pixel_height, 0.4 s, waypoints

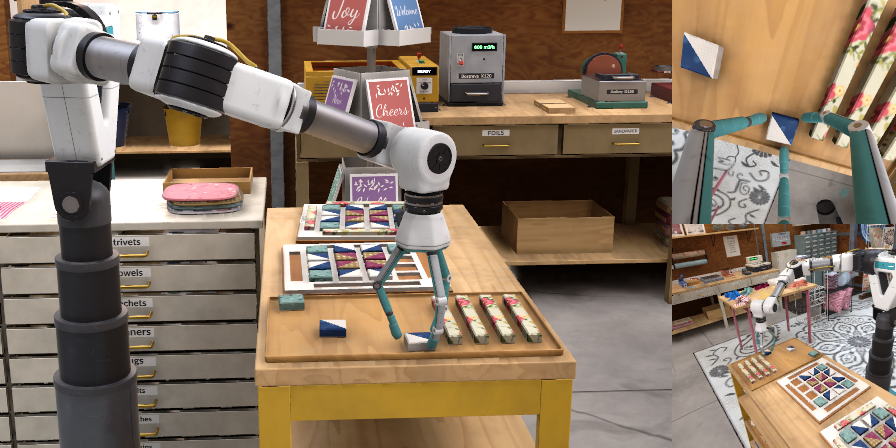R 133 579 1511, 0 100 0, 99 0 -17, 61, tips 0 -37 199, 32 19 199, -32 19 199. Base. Camera 605, 0 25 97, 100 1 0

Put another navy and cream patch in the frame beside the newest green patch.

R420333025500500500488t500506500i495497500m505497500 B500500500
